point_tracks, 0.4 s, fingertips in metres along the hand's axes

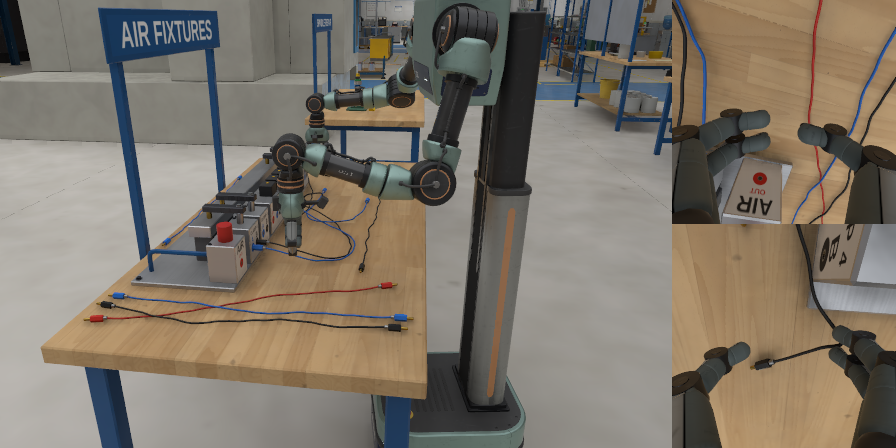R -70 -229 2030, 1 93 36, -100 0 3, 78, tips 0 -42 142, 12 54 146, -12 53 146. L -99 62 1220, 1 93 36, 6 36 -93, 23, tips 0 21 129, 12 -20 130, -12 -20 131. Base. Camera 584, -1 -93 -37
0: (316.1, 132.8, 1.986)
1: (329.5, 163.7, 2.028)
2: (304.2, 163.7, 2.031)
3 thumb: (0.000, -0.042, 0.142)
4 index: (0.012, 0.054, 0.146)
5 middle: (-0.012, 0.053, 0.146)
10: (290.4, 200.8, 1.177)
11: (292.2, 253.6, 1.200)
12: (292.6, 246.0, 1.240)
13 thumb: (0.000, 0.021, 0.129)
14 index: (0.012, -0.020, 0.130)
15 middle: (-0.012, -0.020, 0.131)
base: (0.000, 0.000, 0.000)

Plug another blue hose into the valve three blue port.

0: (318.5, 135.1, 1.989)
1: (332.8, 165.9, 2.031)
2: (305.6, 165.9, 2.035)
3 thumb: (0.000, -0.046, 0.146)
4 index: (0.012, 0.054, 0.149)
5 middle: (-0.012, 0.056, 0.148)
10: (290.5, 200.7, 1.176)
11: (292.3, 253.6, 1.200)
12: (292.6, 246.0, 1.240)
14 index: (0.012, -0.020, 0.131)
base: (0.000, 0.000, 0.001)
